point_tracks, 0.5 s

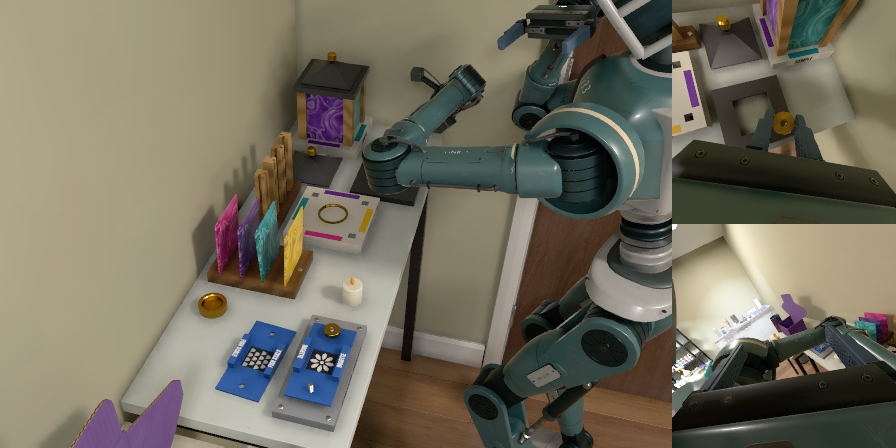R 340 -308 1216, -64 54 -55, -73 -21 65, 110. L 173 -207 1593, -42 35 84, 71 -46 54, 28. Base. Camera 974, 0 -77 -63
0: (566.3, 16.3, 1.282)
1: (569.7, 44.8, 1.174)
2: (500.2, 41.1, 1.258)
10: (441.5, 104.3, 1.493)
11: (419.3, 126.5, 1.606)
12: (405.5, 134.8, 1.580)
base: (0.000, 0.000, 0.000)

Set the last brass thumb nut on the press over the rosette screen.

0: (566.3, 16.3, 1.282)
1: (569.7, 44.9, 1.174)
2: (500.2, 41.1, 1.258)
10: (435.0, 127.3, 1.394)
11: (399.5, 156.6, 1.487)
12: (394.8, 166.6, 1.459)
